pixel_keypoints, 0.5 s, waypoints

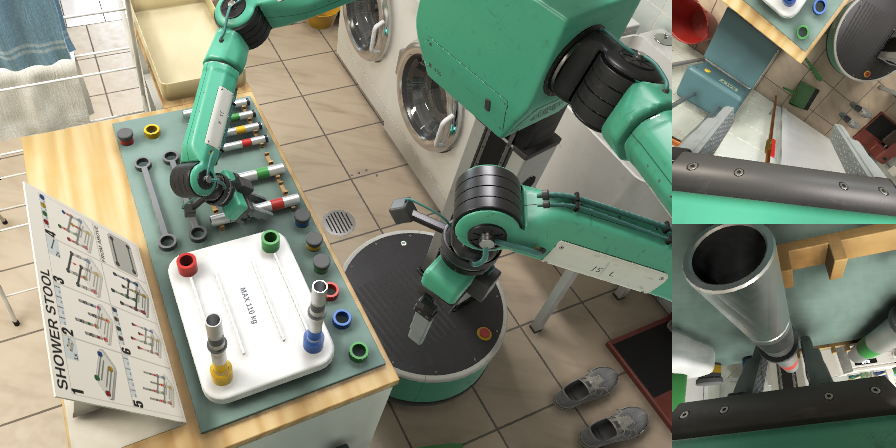R -167 -37 1341, 59 25 77, -40 -74 54, 38. L 145 110 792, -9 61 79, 65 -57 51, 110. Base. Camera 1906, 8 -62 -78

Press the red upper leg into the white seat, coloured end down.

R389451499428479507425469491 L628544500 B500500500
